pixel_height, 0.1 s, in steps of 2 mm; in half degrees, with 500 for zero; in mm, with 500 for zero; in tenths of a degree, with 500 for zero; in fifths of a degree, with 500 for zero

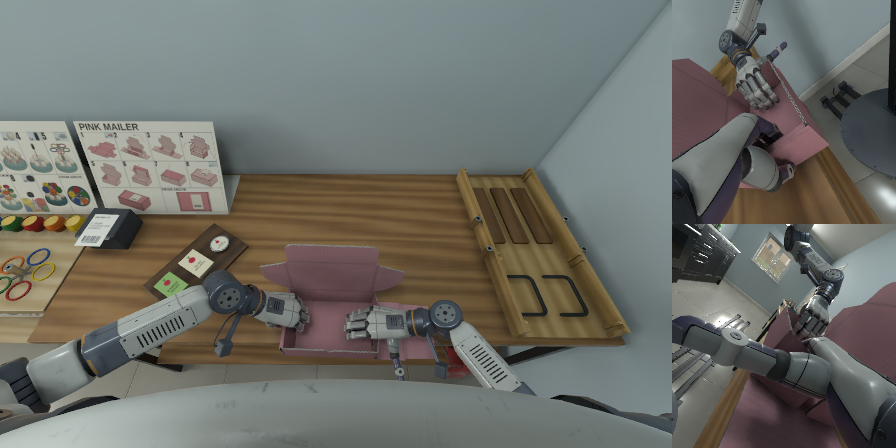R 68 749 173, -48 88 2, -88 -48 2, 69, tips 122 1 31, 21 85 125, 3 84 124, -12 85 122, -29 92 108. L -121 718 191, 2 100 1, -100 2 4, 15, tips 16 -35 123, 22 -65 125, 4 -65 124, -12 -65 121, -28 -62 109. Base. Head 0 54. Camera 1526, 0 81 58, 100 0 0

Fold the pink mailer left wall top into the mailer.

R361337385499500499496t500500500i500500500m501493502l500501500 L288326403498500490485t503476490i499515495m500506498r500501500l500501500 B500500500 E499500
